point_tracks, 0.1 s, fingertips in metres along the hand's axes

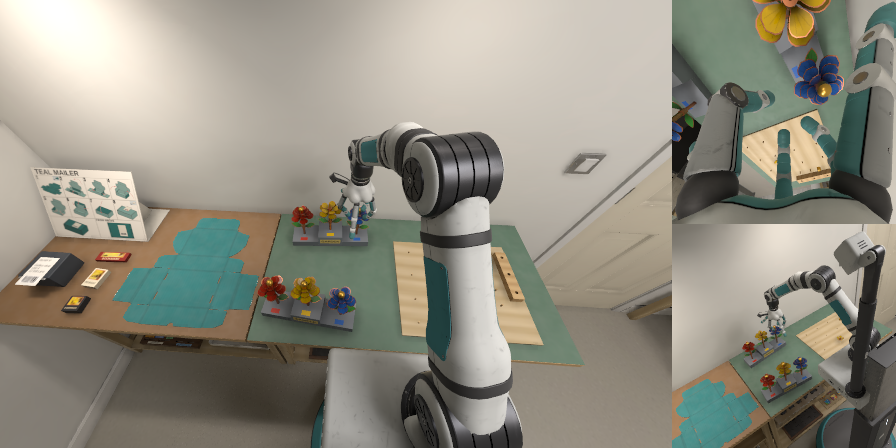R 75 -41 898, -1 64 77, 99 -8 8, 46, tips 0 -31 147, 108 -35 133, 18 25 147, -18 25 147, -112 -36 130. Base. Camera 894, 0 -64 -76
0: (358.5, 186.3, 0.806)
1: (346.7, 212.4, 0.896)
2: (365.0, 210.9, 0.901)
3 thumb: (0.000, -0.031, 0.147)
4 index: (0.108, -0.035, 0.133)
5 middle: (0.018, 0.025, 0.147)
6 ring: (-0.018, 0.025, 0.147)
7 little: (-0.112, -0.036, 0.130)
base: (0.000, 0.000, 0.000)

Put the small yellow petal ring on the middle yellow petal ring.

0: (372.7, 195.7, 0.799)
1: (359.6, 221.7, 0.887)
2: (377.9, 219.3, 0.895)
3 thumb: (0.000, -0.032, 0.147)
4 index: (0.113, -0.037, 0.128)
5 middle: (0.019, 0.026, 0.147)
7 little: (-0.113, -0.036, 0.129)
